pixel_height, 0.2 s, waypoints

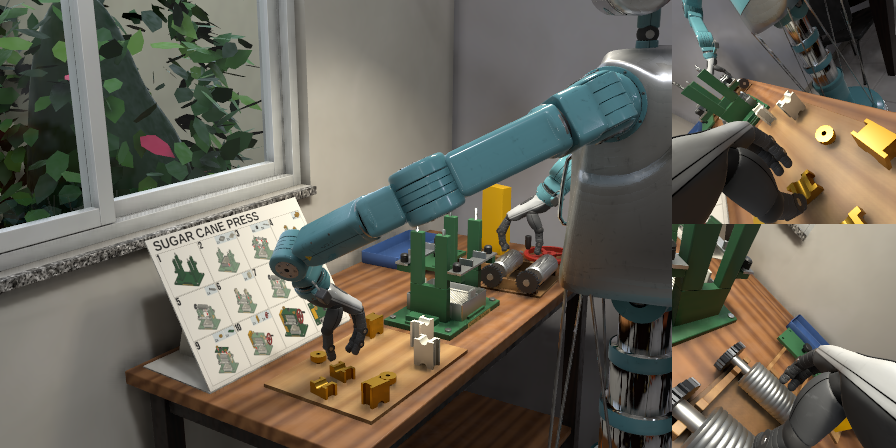R 445 554 1798, 1 100 -1, -85 1 53, 66, tips 15 6 124, 21 87 125, 4 88 125. L -2 584 1283, -4 100 -3, -76 -5 -65, 36, tips 15 -21 124, 21 -72 125, 4 -72 125. Base. Camera 647, -1 26 97, 100 2 0

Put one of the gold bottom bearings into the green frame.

R520246093500500500499t500500500i499500500m500500500 L342349064500500500499t500499499i500500500m500500500
